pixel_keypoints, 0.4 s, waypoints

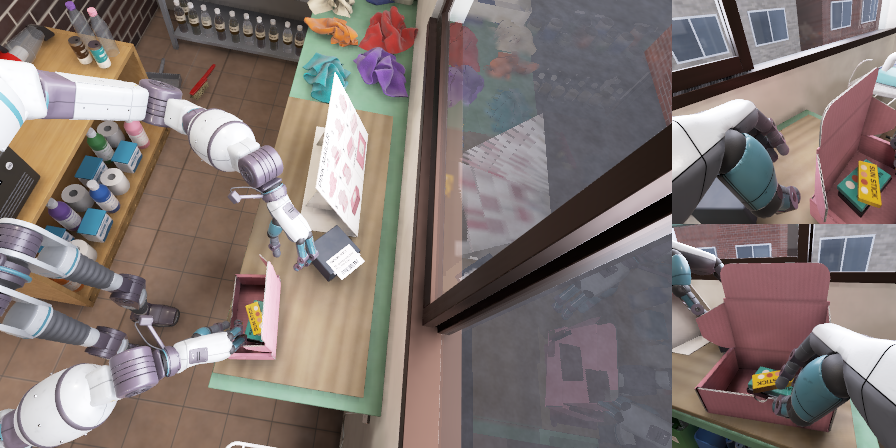R -276 269 999, 14 -12 98, 99 7 -13, 3, tips 21 42 154, 29 74 154, 7 57 136. L -127 89 1014, -16 76 62, -87 -41 28, 49, tips 21 -23 153, 30 -92 154, 6 -92 154. Base. Camera 1949, 11 -43 -90

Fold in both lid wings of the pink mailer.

R377682530391650526401652526t500501500i500495501m499520518 L454509516440550514461567515t500500500i500500500m500501500 B500500500
